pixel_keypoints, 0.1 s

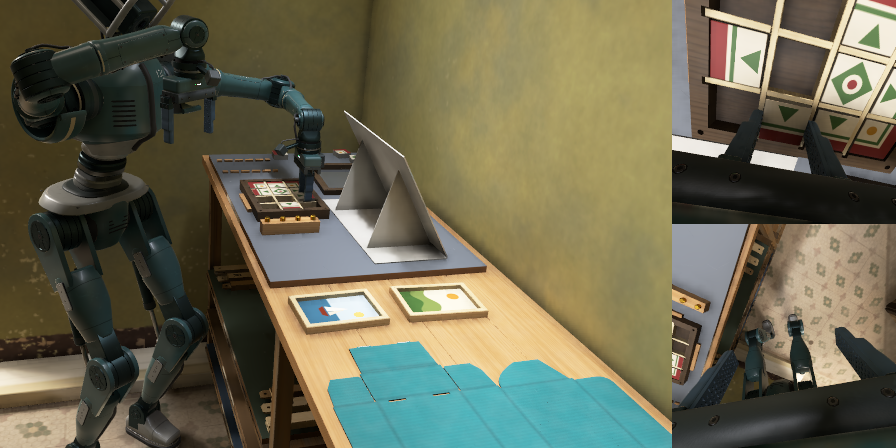R -313 -196 1485, -8 92 38, -54 28 -79, 110. L -86 -87 1945, -8 92 38, -31 -39 87, 47. Base. Camera 1590, 8 -92 -38

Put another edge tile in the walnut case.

R354278500 L471391500464445503473460497 B500500500
